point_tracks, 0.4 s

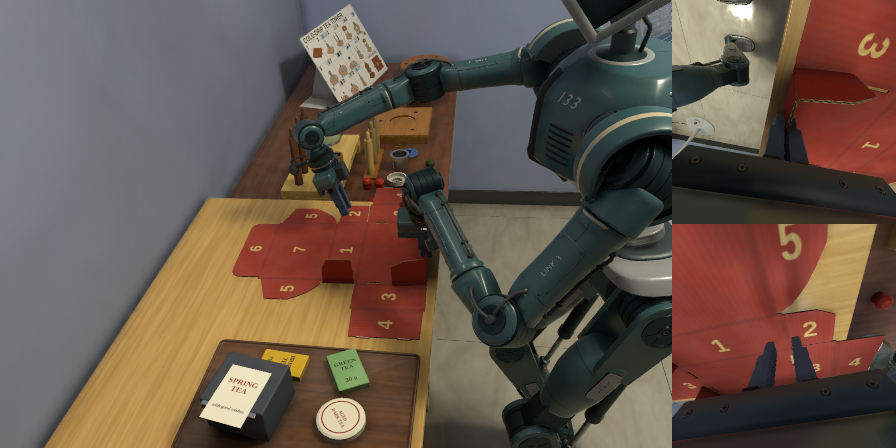R 22 -41 1502, 41 79 45, 16 -55 82, 22. L 196 58 1322, 14 63 77, -98 -2 19, 3. Base. Camera 878, -10 -81 -57
0: (323.7, 165.6, 1.448)
1: (342.7, 210.9, 1.485)
2: (345.2, 202.0, 1.519)
10: (424.0, 214.3, 1.230)
11: (420.2, 249.6, 1.324)
12: (430.8, 249.9, 1.319)
base: (0.000, 0.000, 0.000)

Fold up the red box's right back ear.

0: (320.6, 166.3, 1.454)
1: (342.0, 210.2, 1.492)
2: (344.4, 200.9, 1.526)
10: (423.5, 218.8, 1.236)
11: (419.7, 253.8, 1.329)
12: (430.5, 254.2, 1.325)
